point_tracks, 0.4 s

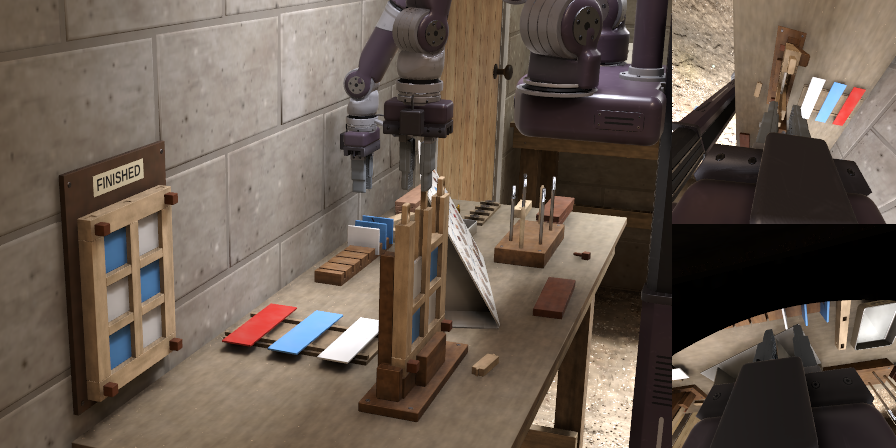R 58 -85 2292, 1 96 27, 39 -26 89, 27. L 122 -65 1585, 0 96 27, -94 -10 33, 19. Base. Camera 710, 1 -96 -27
0: (361.0, 129.8, 2.259)
1: (357.4, 186.5, 2.271)
2: (365.3, 181.6, 2.313)
10: (417.8, 101.0, 1.553)
11: (403.4, 179.1, 1.592)
12: (428.3, 181.2, 1.579)
base: (0.000, 0.000, 0.000)

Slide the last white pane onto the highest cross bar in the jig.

0: (359.0, 155.2, 2.274)
1: (354.7, 211.4, 2.286)
2: (362.5, 206.1, 2.328)
10: (418.0, 99.8, 1.553)
11: (403.6, 177.9, 1.592)
12: (428.5, 180.1, 1.579)
